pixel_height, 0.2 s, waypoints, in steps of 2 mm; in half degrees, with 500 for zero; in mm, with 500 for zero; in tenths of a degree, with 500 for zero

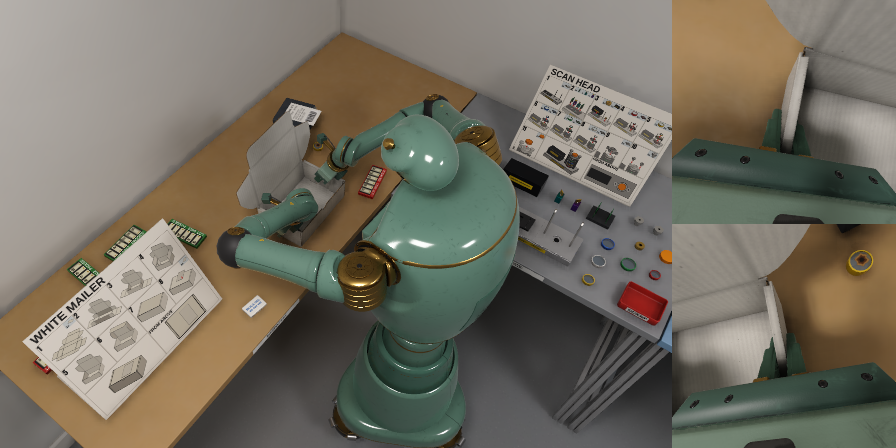R -48 1401 1217, -43 86 28, 55 0 84, 9. L -177 1414 1026, -42 87 28, 55 0 83, 9. Base. Camera 2301, 0 81 59, 100 0 0

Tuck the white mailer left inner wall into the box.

R319176448500500499491 L276228438501500500499 B500500500
